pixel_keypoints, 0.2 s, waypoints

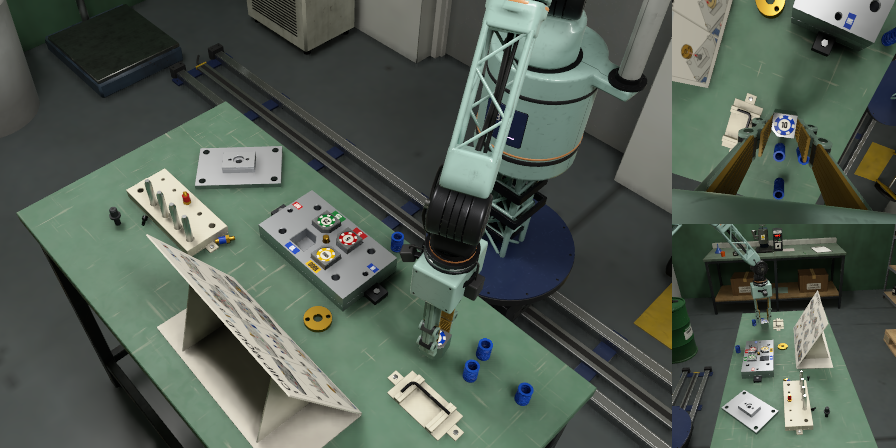R 191 208 1305, 1 67 75, 57 -62 54, 45. Base. Camera 1198, -1 -66 -75

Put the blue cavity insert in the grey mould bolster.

R595570487582645489594613487 B500500500
